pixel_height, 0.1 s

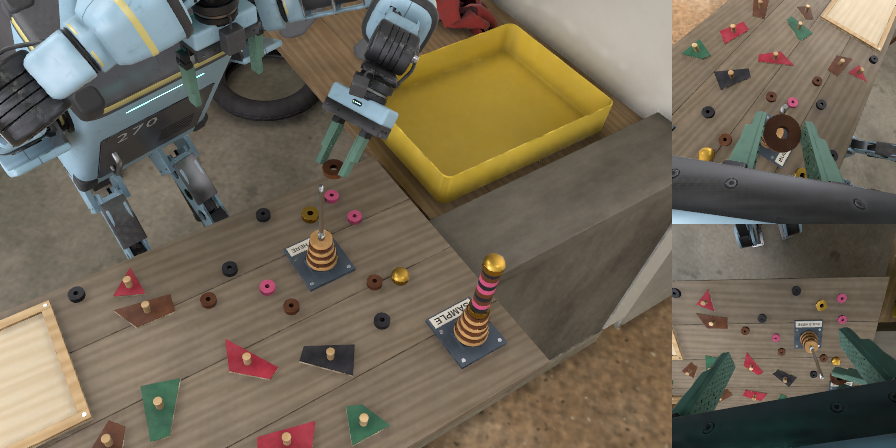R -165 659 819, 0 100 0, 74 0 67, 110. L 6 780 758, -44 72 -54, -78 0 62, 37. Base. Camera 1033, 1 78 63, 100 -1 0

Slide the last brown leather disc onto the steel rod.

R225080374 L325170253500499499491 B500500500
